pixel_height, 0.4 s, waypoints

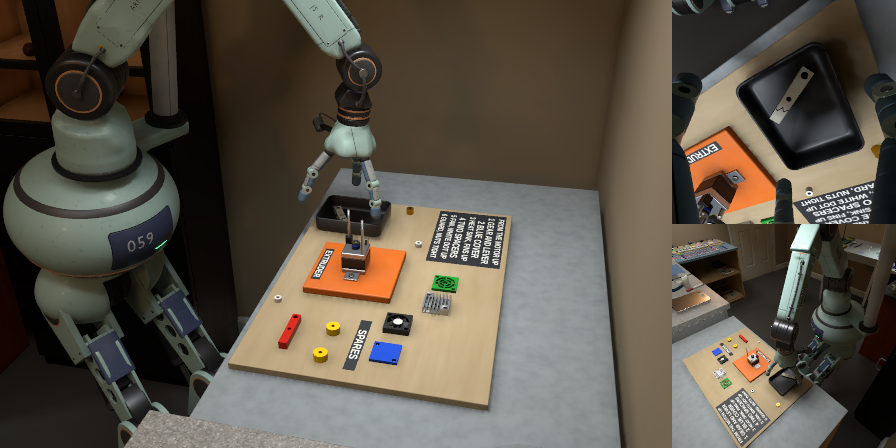R -1 640 1236, -12 99 -4, 97 12 23, 142, tips 0 -82 147, 70 40 147, -70 41 147. Base. Camera 717, -1 49 87, 100 3 0

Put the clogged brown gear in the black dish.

R345190089500499500481t500513500i490494500m510494500 B500500500
